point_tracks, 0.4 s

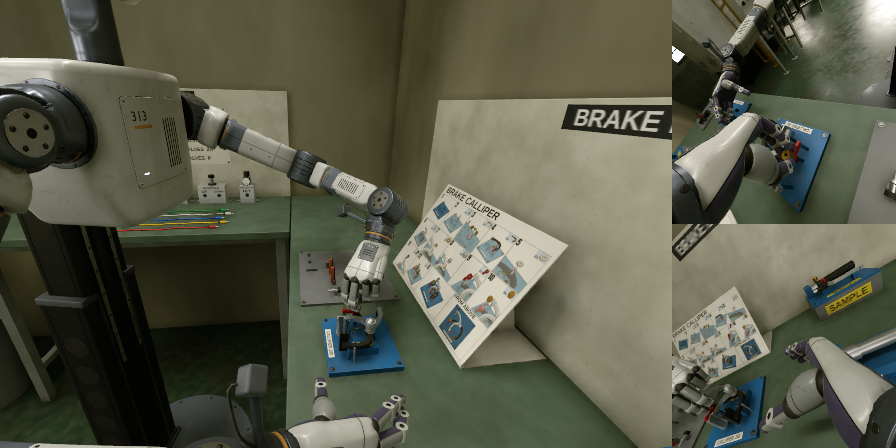R 32 247 432, 24 1 97, 96 12 -24, 96, tips 15 -12 123, 21 106 124, 4 106 125, -13 107 122, -28 104 102. L 46 171 661, -3 93 38, 49 -32 81, 8, tips 15 -36 123, 24 -59 125, 5 -58 125, -10 -41 57, -22 -41 52. Base. Camera 474, 2 -93 -37
0: (338.1, 455.3, 0.316)
1: (319.3, 383.5, 0.446)
2: (398.0, 404.1, 0.418)
3: (0.015, -0.012, 0.123)
4: (0.021, 0.106, 0.124)
5: (0.004, 0.106, 0.125)
6: (-0.013, 0.107, 0.122)
7: (-0.028, 0.104, 0.102)
10: (358.7, 252.1, 0.616)
11: (358.3, 297.1, 0.673)
12: (352.9, 303.7, 0.650)
13: (0.015, -0.036, 0.123)
14: (0.024, -0.059, 0.125)
15: (0.005, -0.058, 0.125)
16: (-0.010, -0.041, 0.057)
17: (-0.022, -0.041, 0.052)
base: (0.000, 0.000, 0.000)

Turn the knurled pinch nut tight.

0: (337.9, 455.7, 0.316)
1: (319.2, 383.6, 0.446)
2: (398.0, 404.3, 0.418)
10: (359.1, 252.7, 0.614)
11: (360.5, 300.8, 0.660)
12: (351.6, 301.4, 0.657)
13: (0.014, -0.043, 0.121)
14: (0.023, -0.054, 0.123)
15: (0.005, -0.055, 0.123)
16: (-0.011, -0.042, 0.056)
17: (-0.022, -0.042, 0.051)
